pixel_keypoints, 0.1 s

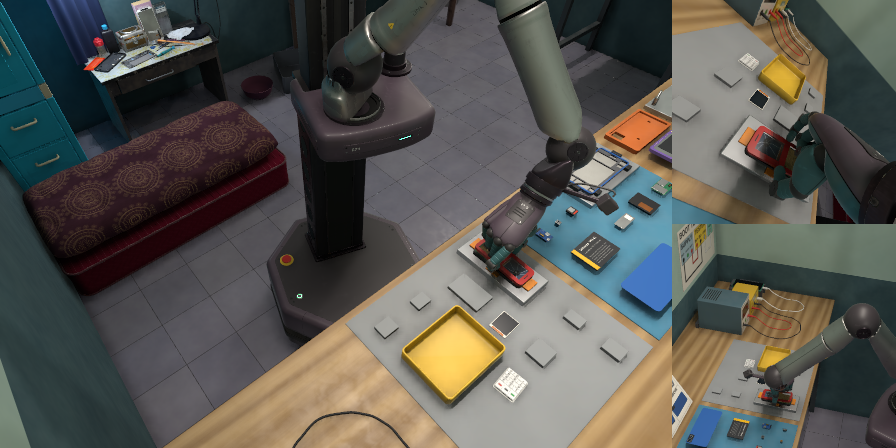R 320 71 884, 1 66 75, -78 48 -41, 26, tips 16 18 108, 16 74 108, 6 45 64, -10 42 57, -22 41 52. Base. Camera 1550, -2 -65 -76

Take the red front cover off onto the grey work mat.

R686492469672549469662561476t501516495i502484494m500500499r499501499l500500500 B500500500
